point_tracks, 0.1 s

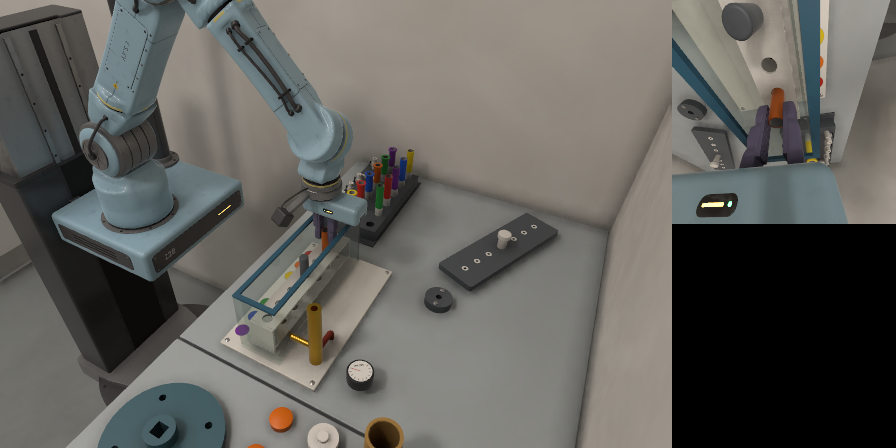R -24 15 842, 0 79 62, -87 -30 38, 14. Camera 1464, 0 -79 -62
0: (320.3, 174.2, 0.769)
1: (329.8, 234.1, 0.836)
2: (313.2, 228.2, 0.849)

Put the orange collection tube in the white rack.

0: (320.6, 174.5, 0.769)
1: (328.6, 234.0, 0.837)
2: (314.2, 228.8, 0.848)
